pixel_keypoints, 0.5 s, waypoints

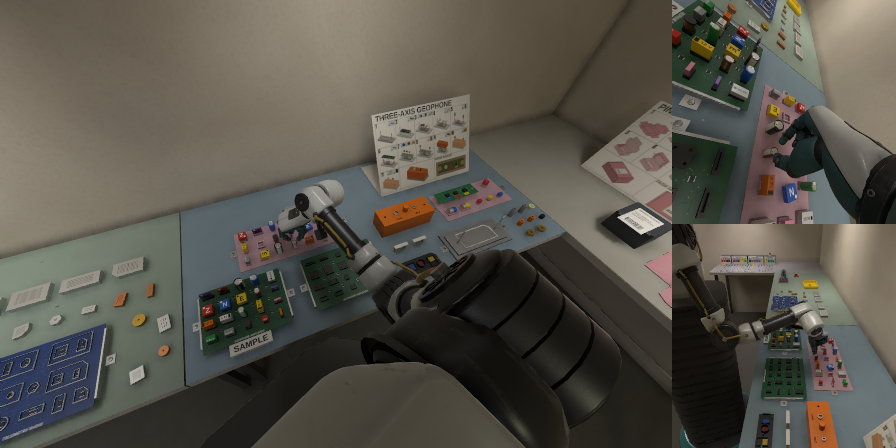R -134 45 821, -4 53 84, -100 3 -7, 6, tips 15 31 124, 16 62 125, 6 44 75, -10 40 66, -22 39 59. Base. Head -41 52. Camera 737, 0 -62 -79

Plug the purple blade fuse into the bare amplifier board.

R452478569458505567448509558t500500500i499501500m500500500r500500501l500500500 B500500500
